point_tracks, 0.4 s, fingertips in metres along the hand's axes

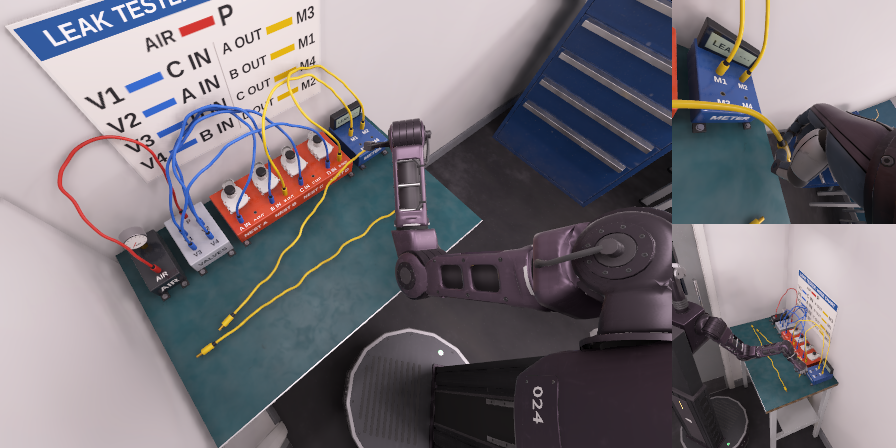R 167 -192 796, 14 38 91, 17 -92 36, 2, tips 14 29 90, 15 49 92, 6 36 55, -8 33 50, -17 31 46. Base. Camera 1525, 4 -45 -89
0: (402.2, 116.2, 0.686)
1: (399.1, 152.1, 0.792)
2: (399.9, 145.1, 0.800)
3 thumb: (0.014, 0.029, 0.090)
4 index: (0.015, 0.049, 0.092)
5 middle: (0.006, 0.036, 0.055)
6 ring: (-0.008, 0.033, 0.050)
7 little: (-0.017, 0.031, 0.046)
base: (0.000, 0.000, 0.000)

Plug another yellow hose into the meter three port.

0: (405.0, 114.3, 0.682)
1: (391.7, 148.2, 0.792)
2: (394.2, 142.1, 0.798)
3 thumb: (0.017, 0.048, 0.077)
4 index: (0.020, 0.030, 0.077)
5 middle: (0.006, 0.036, 0.056)
7 little: (-0.017, 0.031, 0.047)
